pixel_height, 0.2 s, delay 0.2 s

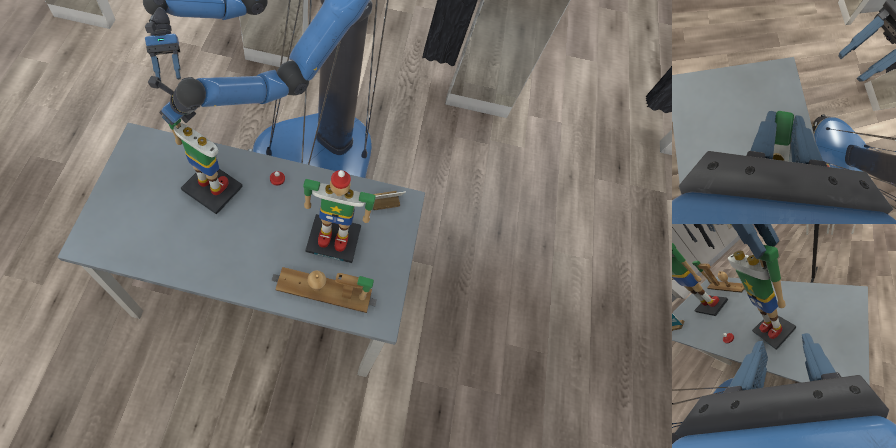R -460 1334 1174, 16 56 -82, -98 0 -19, 50. L -415 1286 987, -45 83 32, 58 0 81, 25. Base. Camera 1637, 5 89 45, 100 -5 0

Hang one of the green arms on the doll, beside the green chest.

R167075303 L171115346499500499475 B500500500
